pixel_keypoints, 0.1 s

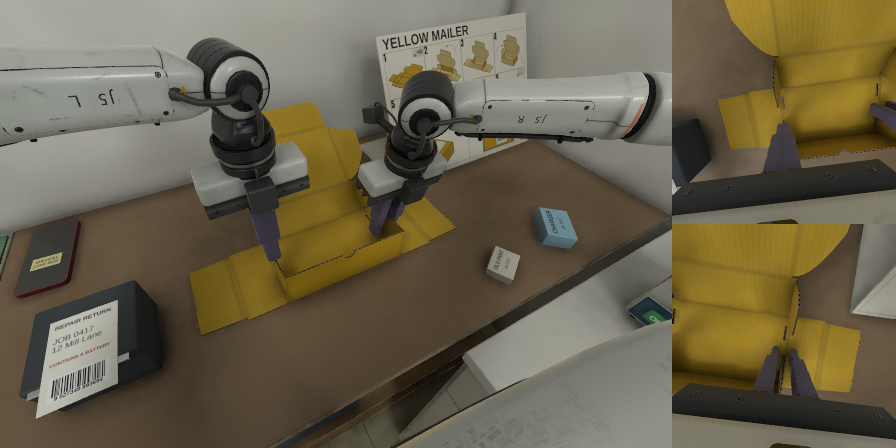R 88 3 572, -8 56 83, 89 -33 31, 20. L -101 41 473, 1 69 73, 89 -33 31, 0. Base. Camera 440, 0 -68 -73

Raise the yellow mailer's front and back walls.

R563413449542486464551481453 L422458514443538513428546510 B500500500
